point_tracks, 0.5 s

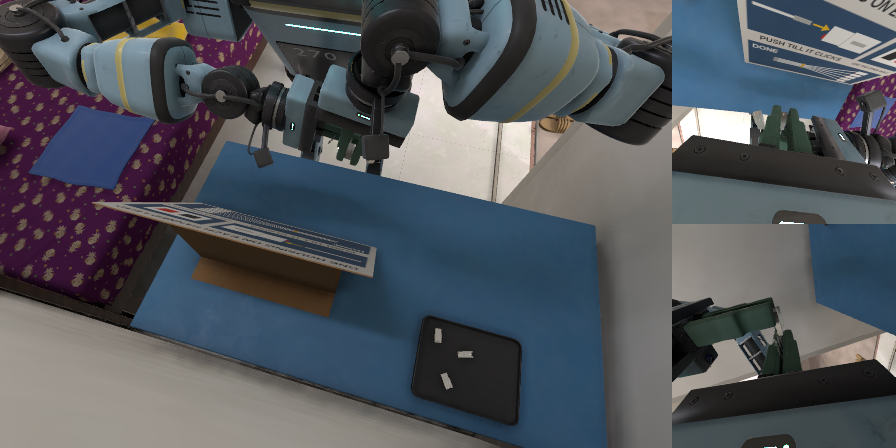R 42 -133 529, 95 31 8, -19 37 91, 1. L 19 -103 500, -18 39 90, -95 -32 -6, 10. Base. Camera 699, 0 -43 -90
0: (287.9, 110.5, 0.520)
1: (364.5, 132.4, 0.520)
2: (360.8, 140.7, 0.539)
10: (371.2, 92.1, 0.391)
11: (338.4, 148.9, 0.499)
12: (357.9, 155.7, 0.501)
base: (0.000, 0.000, 0.000)

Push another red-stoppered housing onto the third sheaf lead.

0: (288.2, 109.7, 0.520)
1: (364.6, 131.7, 0.520)
2: (361.1, 139.6, 0.539)
10: (371.5, 92.9, 0.391)
11: (333.3, 148.0, 0.498)
12: (362.5, 158.4, 0.501)
